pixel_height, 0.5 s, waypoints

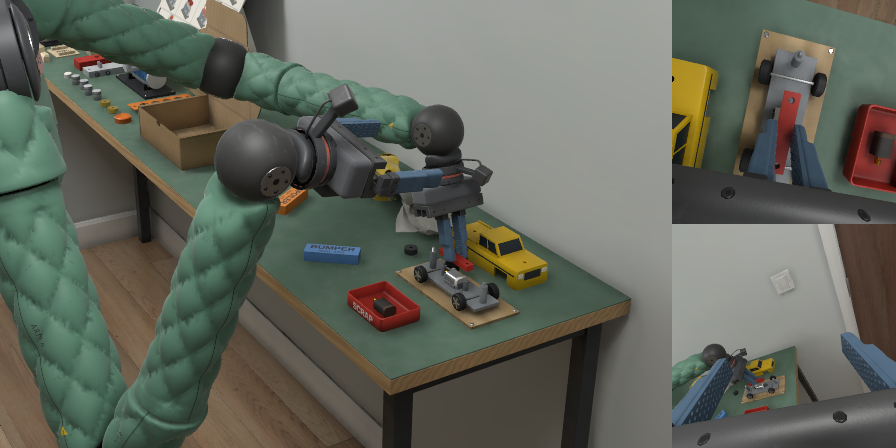R 76 493 1230, 77 20 61, 57 21 -79, 110. L 204 859 1688, 16 95 -27, -86 0 -51, 15. Base. Camera 935, 0 43 90, 100 0 0

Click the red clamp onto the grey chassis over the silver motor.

R399152441500500500500 L455254072501500501485 B500500500
